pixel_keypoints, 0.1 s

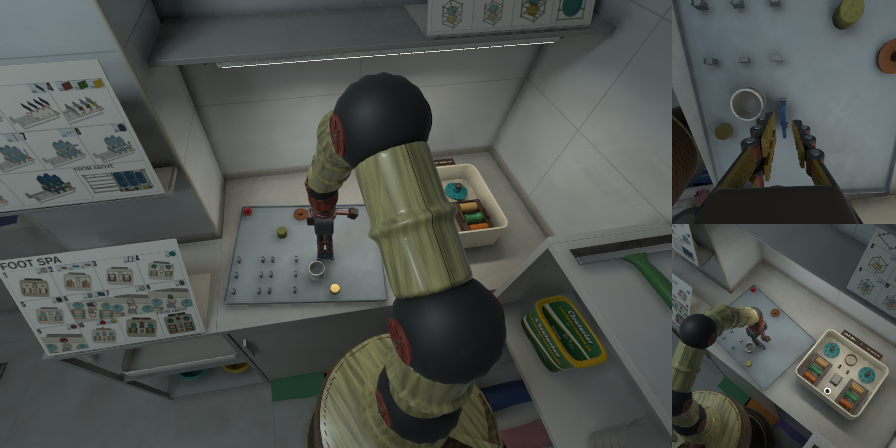R -33 67 985, 0 59 81, -2 -81 59, 24. Base. Camera 1738, 0 -59 -81

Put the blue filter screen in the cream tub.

R487501515488541516488528510
